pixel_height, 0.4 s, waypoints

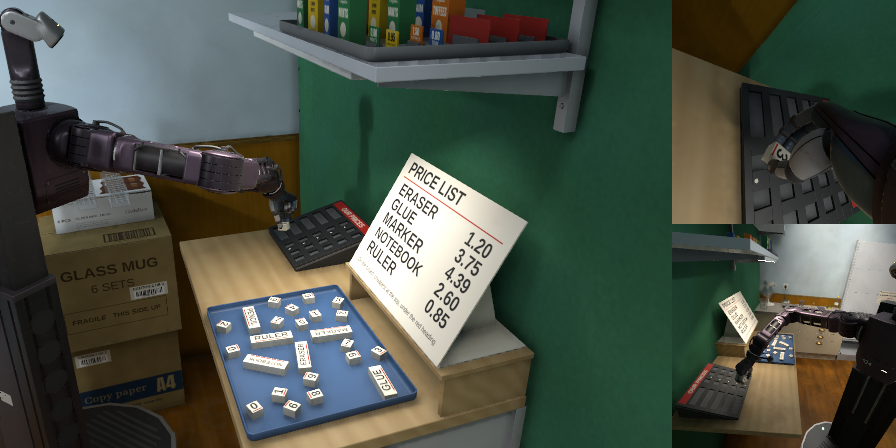R -144 664 1518, 12 99 -8, 32 3 95, 17, tips 13 24 104, 20 54 105, 5 54 105, -9 36 47, -18 35 43. Base. Camera 758, 0 40 92, 100 -1 0

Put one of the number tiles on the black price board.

R298223082489435477486t501513496i499495499m500493498r500500500l501499501 B500500500
